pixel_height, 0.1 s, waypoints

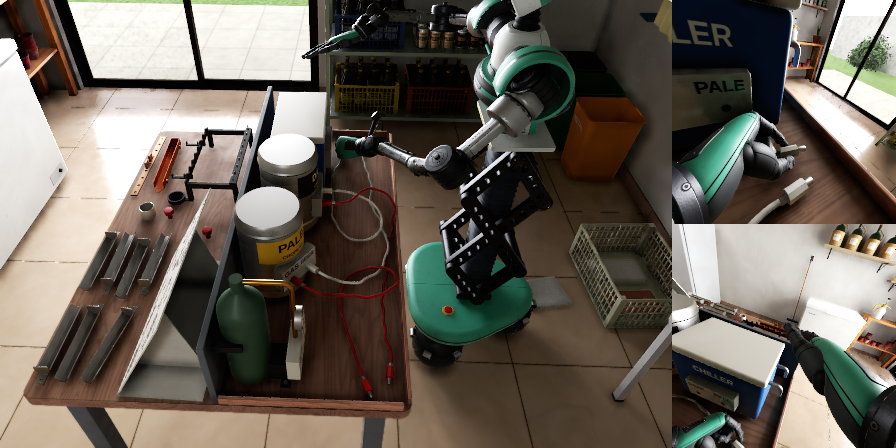R -3 793 1614, -21 88 -43, -97 -23 1, 28, tips 56 104 74, 26 141 100, 4 153 102, -18 145 98, -40 122 85. L 46 1063 1557, 6 70 71, 98 8 -16, 3, tips 15 -37 125, 15 -67 126, 6 -44 74, -10 -40 66, -21 -39 59. Base. Camera 1080, 0 68 73, 100 0 0

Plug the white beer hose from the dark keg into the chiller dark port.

R333068287501499500501t500500500i500502497m500499500r500500500l500499501 L347144026501500499498t502478490i504526491m500500497r500500497l500500497 B500501500
